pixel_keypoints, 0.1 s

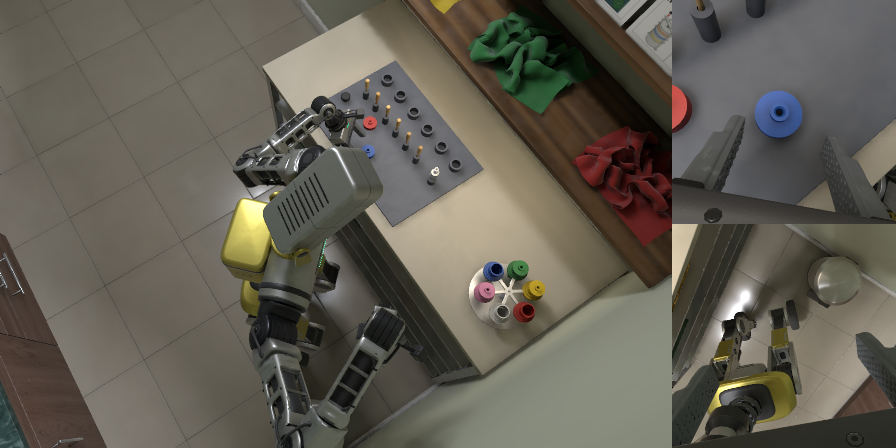R 86 258 1174, -1 32 95, -23 92 -32, 110. L 76 -267 1779, 55 40 73, -25 92 -32, 61. Base. Camera 1666, 1 -32 -95

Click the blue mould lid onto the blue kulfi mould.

R543663500 L504351504520396504526364504
